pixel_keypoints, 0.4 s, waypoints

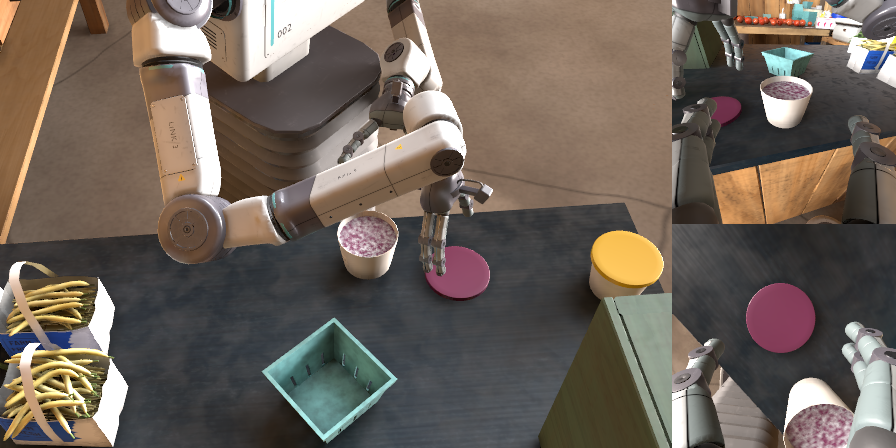R 193 22 1185, 23 72 66, -50 66 -56, 122, tips 0 -70 146, 12 69 147, -12 69 147. L 88 -111 1285, -19 88 -44, -98 -14 15, 126, tips 0 76 146, 12 -74 147, -12 -74 146. Camera 1025, -3 -64 -77

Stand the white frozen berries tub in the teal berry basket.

R574403496612459485551527498t500499500i500500500m500500500 L558328500t500500500i500500500m500500500
